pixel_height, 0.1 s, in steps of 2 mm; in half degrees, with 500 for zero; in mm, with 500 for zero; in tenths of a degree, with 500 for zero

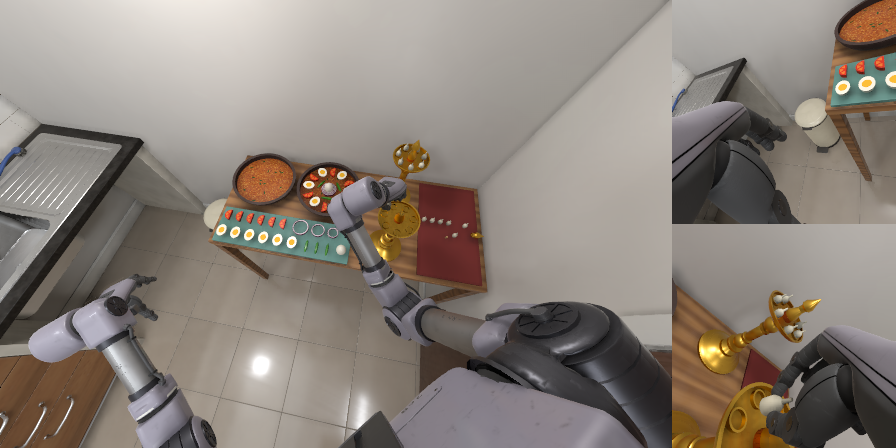R 169 610 359, 37 93 -8, 44 -10 89, 5, tips 15 33 123, 22 60 125, 5 45 63, -12 43 56, -28 40 51. L -538 681 82, 6 100 -4, 47 -7 -88, 96, tips 15 12 123, 26 -105 124, 5 -106 125, -16 -106 122, -40 -102 103. Base. Camera 1744, 0 90 43, 100 0 0

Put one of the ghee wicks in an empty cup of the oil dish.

R387206561499507500495t502509497i499491497m500500500r500500500l500500500 L150297531500500500500t500500500 B500500500
